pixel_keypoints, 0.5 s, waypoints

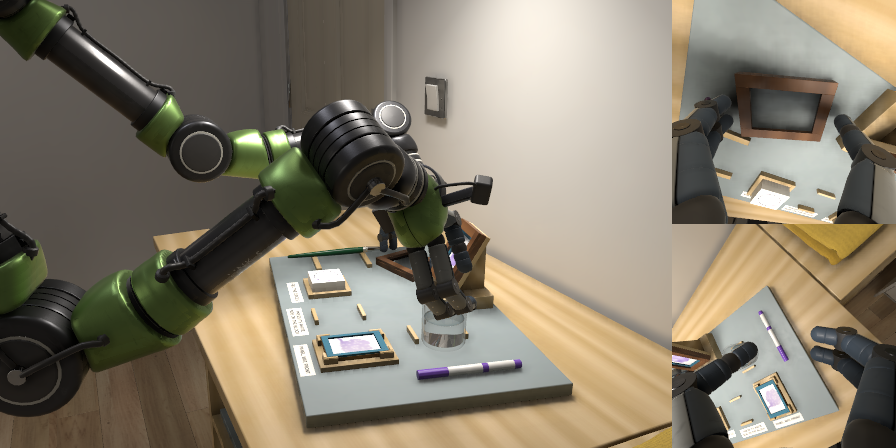R 144 73 716, 50 78 37, -25 54 -80, 54, tips 0 -36 133, 12 35 135, -12 35 135. L 137 53 1173, 2 95 30, 55 24 -80, 114, tips 0 66 146, 12 -65 147, -12 -65 147. Base. Camera 1310, -2 -95 -30

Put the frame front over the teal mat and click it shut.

R578469500629564502623629497t500500500i500500500m500501501 L574459504596567506552537502t500498500i500502500m500503500 B500500500
